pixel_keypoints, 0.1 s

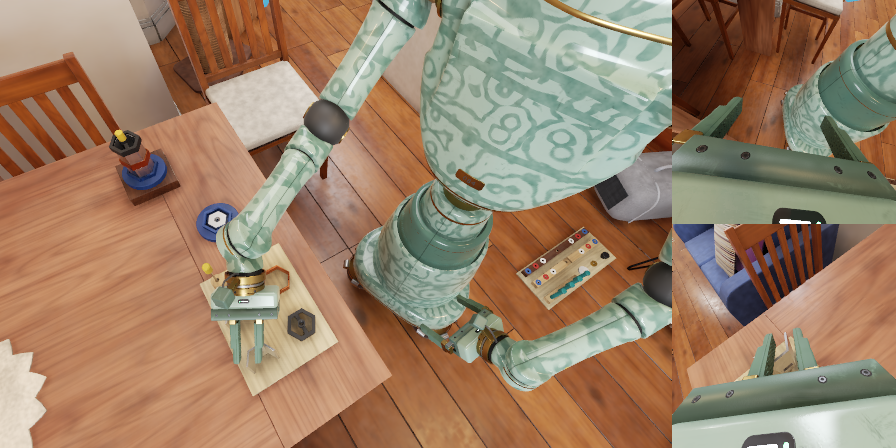R -156 233 644, 0 99 12, -100 1 -7, 26. L 256 215 859, -48 -25 84, 81 -50 32, 110. Base. Camera 1544, 5 -48 -88

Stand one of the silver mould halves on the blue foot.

R410602507425698507399699507 L648673500 B500500500
